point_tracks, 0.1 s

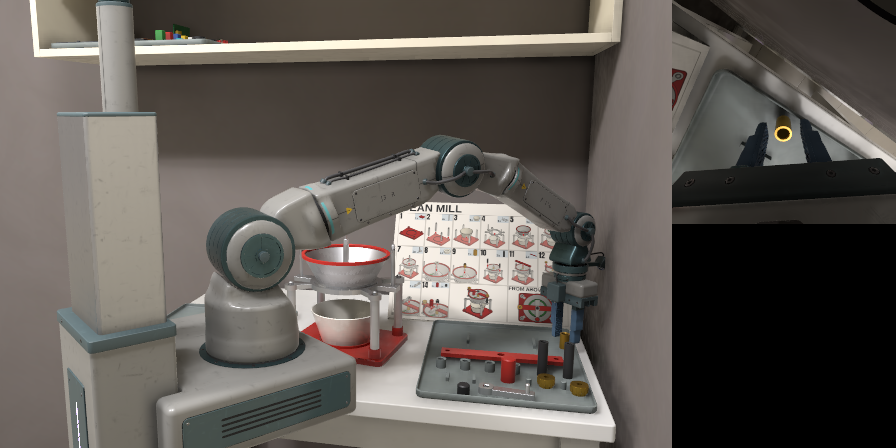R 478 229 1346, 0 99 17, 45 15 -88, 38. Base. Camera 495, 0 -98 -17
0: (568.4, 276.9, 1.325)
1: (554.3, 328.8, 1.371)
2: (575.6, 337.3, 1.320)
base: (0.000, 0.000, 0.000)

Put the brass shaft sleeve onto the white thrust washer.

0: (567.9, 280.8, 1.327)
1: (553.9, 332.4, 1.373)
2: (575.2, 341.1, 1.322)
